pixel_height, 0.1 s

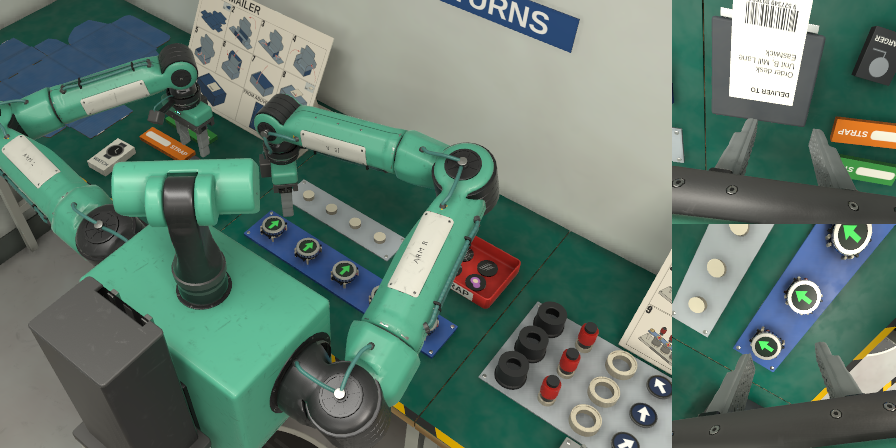R -119 1078 1040, 0 100 0, 11 0 -99, 61. L -331 1094 1222, 0 100 0, -76 0 65, 53. Base. Camera 1226, -1 74 67, 100 2 0

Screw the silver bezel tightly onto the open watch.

done
